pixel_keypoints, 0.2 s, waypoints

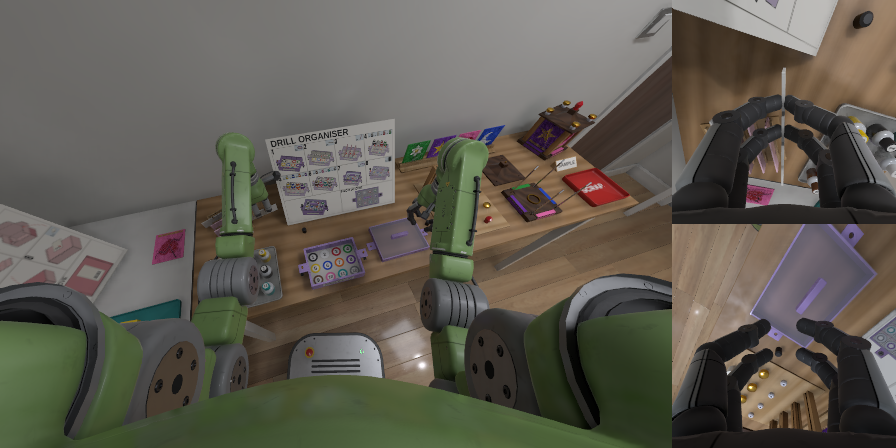R 270 -8 694, 0 52 85, -80 -51 32, 26, tips 18 -21 146, 18 21 147, -18 21 147, -18 -21 147. L -248 -47 753, -2 52 86, 50 75 -44, 0, tips 18 5 145, 18 -7 146, -18 -7 145, -18 5 145. Base. Camera 708, 0 -52 -85

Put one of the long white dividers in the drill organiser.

R600458500593501498578488502t500500501i500501500m500501500r500499500 L432454481442492482440484483t500474483i500538472m500538473r500464473 B500500500
